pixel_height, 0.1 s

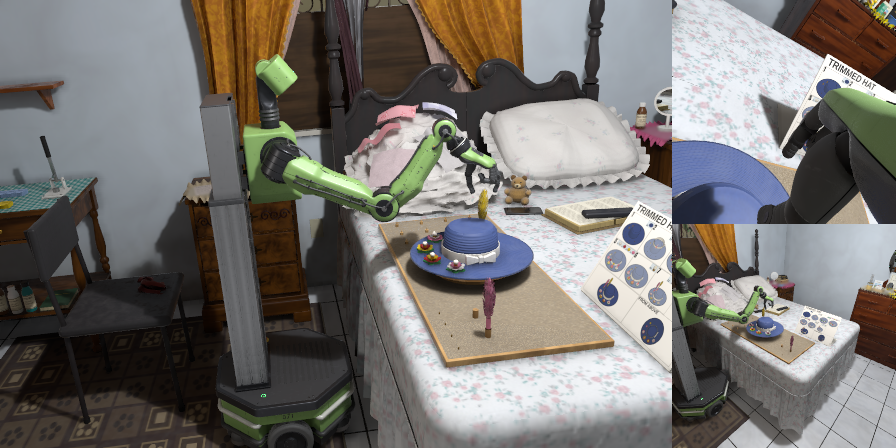R 407 585 1722, 7 100 -1, 97 -7 -22, 33, tips 15 14 124, 15 80 125, 7 44 74, -10 40 66. Base. Camera 872, -3 36 93, 100 7 0

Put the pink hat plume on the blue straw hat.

R484197280499518499501i500500500m500500500r500500499 B500500500
